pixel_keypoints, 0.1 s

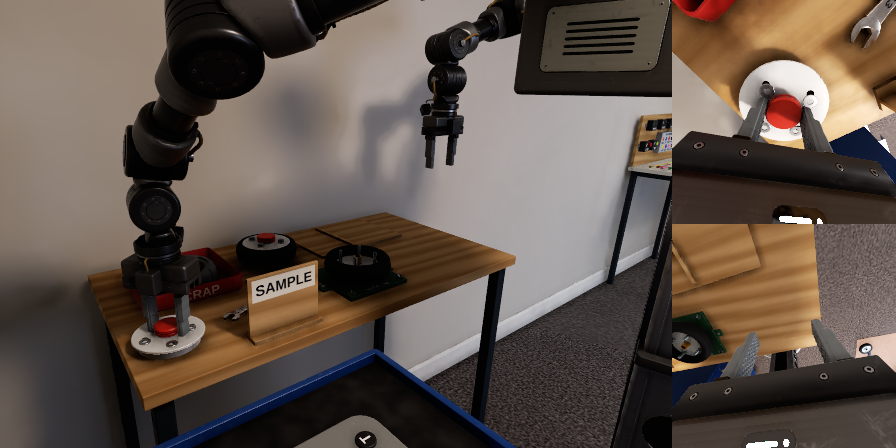R 277 -165 1145, -1 95 30, 80 -17 57, 70. L -279 169 715, -1 95 31, 98 7 -19, 44. Base. Camera 1255, 1 -95 -30

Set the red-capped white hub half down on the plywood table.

R606338500 L324550500347653501319647499 B500500500
